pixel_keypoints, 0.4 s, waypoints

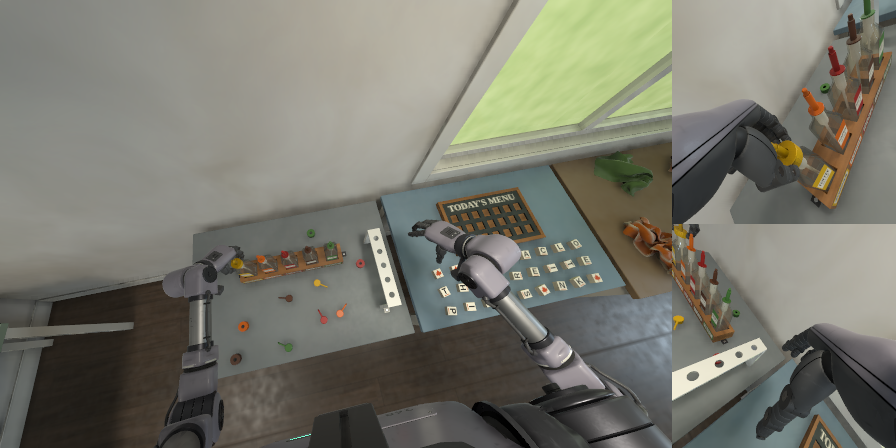R 285 69 722, 0 36 93, -60 -75 29, 96, tips 15 -12 123, 26 105 124, 5 106 125, -16 106 122, -40 102 103. L -366 144 837, 0 37 93, -35 87 -35, 30, tips 16 -23 124, 22 -69 125, 5 -67 125, -12 -43 56, -28 -40 51. Base. Camera 1789, 0 -36 -93

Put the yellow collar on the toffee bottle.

R605513500601553500576510500t500500500i500500500r500500500 L385545502396559510406554493t502475492i499514496m500511496r500500500l500500500 B500500500
